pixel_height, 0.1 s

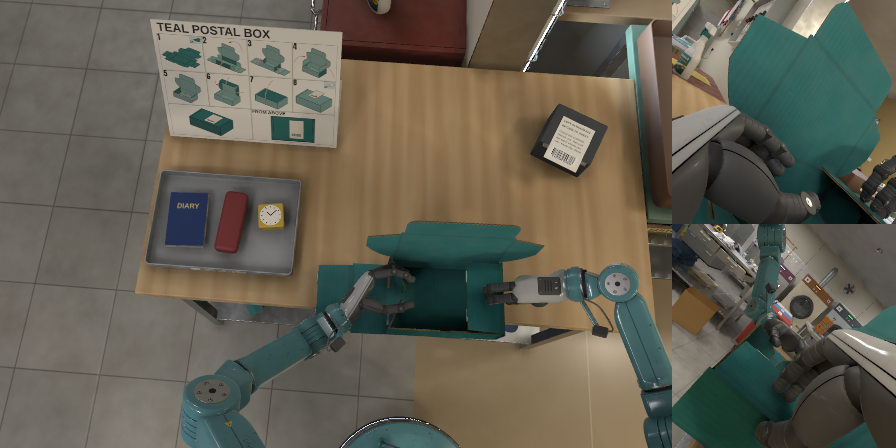R 337 1166 217, -40 91 2, -91 -41 4, 32, tips 15 24 124, 21 71 126, 4 72 126. L 151 1176 233, 99 9 -3, -5 20 -98, 34, tips 23 -24 124, 21 -73 125, 6 -73 125. Base. Camera 1249, 0 95 31, 100 0 0

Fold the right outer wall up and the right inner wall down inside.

R500298082500500500499t500500500i500500499m500498500 L405292062499500500502t492501500i500500500m498500500 B500500500
